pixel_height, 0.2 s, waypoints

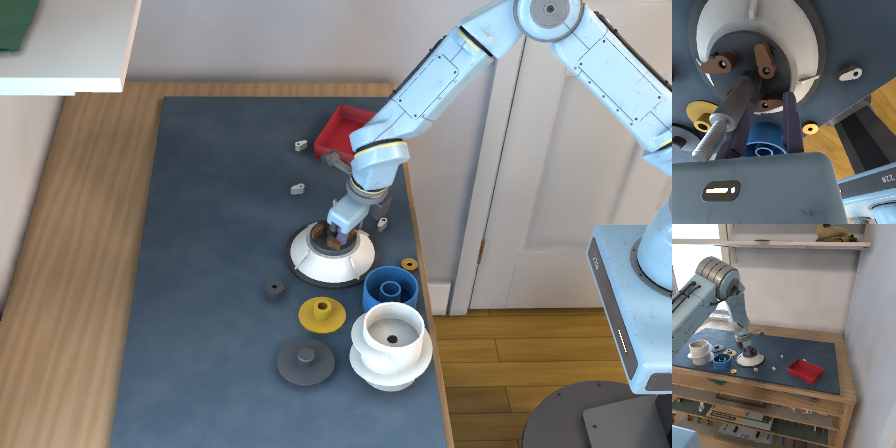R 74 1080 1135, -14 98 10, 58 0 81, 35. Base. Camera 1158, 3 69 72, 100 -4 0

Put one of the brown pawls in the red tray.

R355224079500500500465 B500500500
